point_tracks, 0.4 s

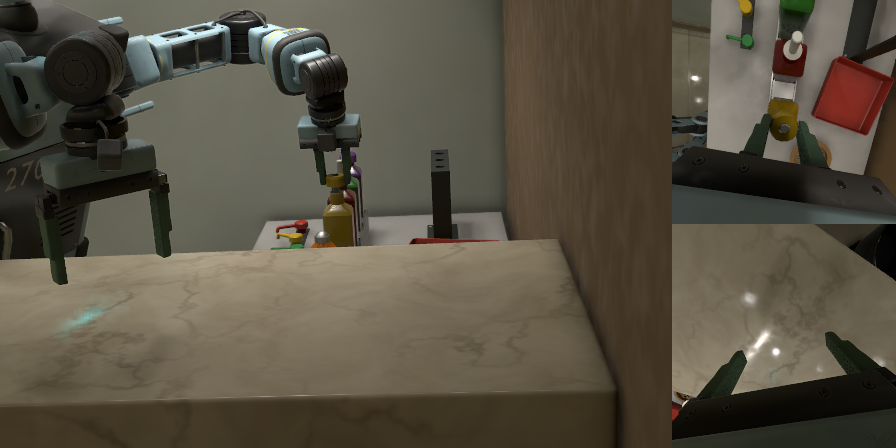R -243 37 1129, 7 95 30, -82 22 -53, 110. L -1 -89 1976, 11 85 51, 98 -1 -18, 36. Base. Camera 705, -7 -95 -29
0: (96.5, 149.8, 1.094)
1: (165.4, 243.3, 1.164)
2: (53.9, 272.1, 1.095)
10: (327.5, 119.1, 1.915)
11: (348.8, 175.9, 1.971)
12: (320.0, 176.5, 1.981)
base: (0.000, 0.000, 0.000)

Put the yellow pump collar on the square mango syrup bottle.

0: (96.7, 149.8, 1.094)
1: (165.6, 243.3, 1.164)
2: (54.1, 272.0, 1.095)
10: (328.3, 131.0, 1.922)
11: (352.6, 187.2, 1.977)
12: (317.7, 187.9, 1.989)
